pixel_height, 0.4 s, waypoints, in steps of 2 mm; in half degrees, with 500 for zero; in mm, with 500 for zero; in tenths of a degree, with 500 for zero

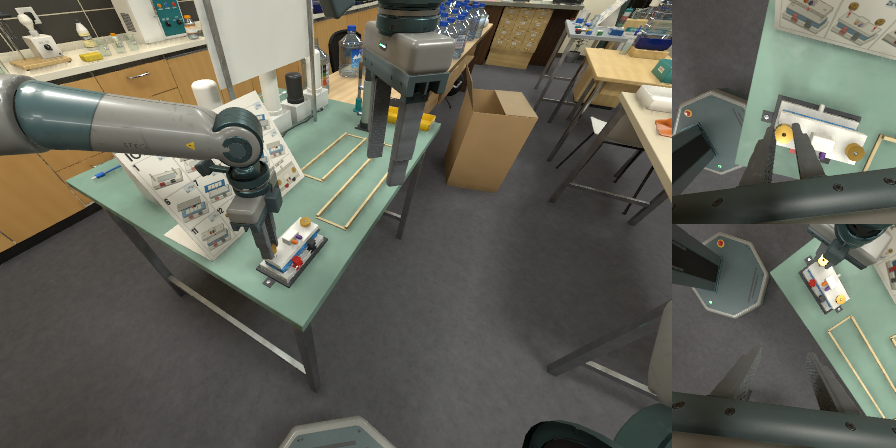R 75 215 345, 0 100 0, -27 0 96, 68. L -147 443 363, 0 100 -1, 12 1 99, 25. Base. Camera 1333, 0 71 70, 100 0 0

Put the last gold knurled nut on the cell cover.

R383162559 L270246444501500500491 B500500500
